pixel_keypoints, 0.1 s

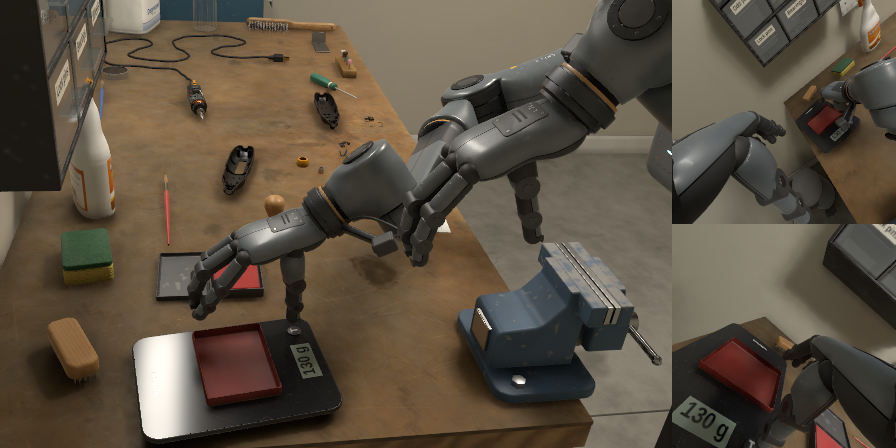R -106 102 869, -33 85 41, -90 -15 -41, 96, tips 17 -13 122, 29 106 123, 6 107 125, -18 107 121. L 126 8 662, -7 86 50, 98 -2 18, 96, tips 17 13 122, 29 -106 123, 6 -107 125, -18 -107 121. Camera 588, 7 -86 -50

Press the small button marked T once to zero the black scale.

R441481492t500500500i501500500m500500500r500499500 L659328500
